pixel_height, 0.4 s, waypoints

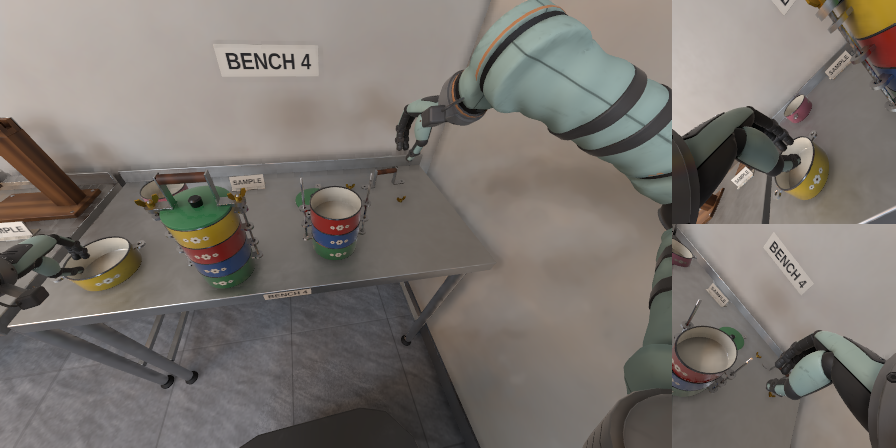R 136 194 388, -6 98 17, -29 -18 94, 18, tips 13 24 105, 18 55 105, 4 54 105. L -488 378 253, -8 94 34, 24 35 -91, 15, tips 13 -26 104, 17 -53 106, 4 -53 105. Base. Camera 525, 2 71 70, 100 -3 0

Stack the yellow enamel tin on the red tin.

R405149330500500500499t500500500i500500500m500499500 L073268094499495499501t500500500i500500500m500500500 B500500500
